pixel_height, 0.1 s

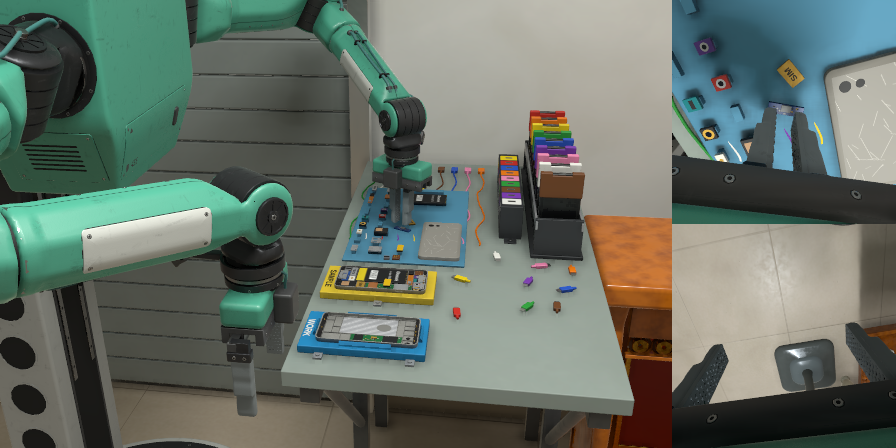R -100 518 733, 0 100 0, 18 0 98, 110. L 113 633 1419, -1 100 0, 81 0 -59, 15. Base. Camera 666, -1 41 91, 100 3 0

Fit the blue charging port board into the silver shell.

R261371149 L400216034500501500500 B500500500
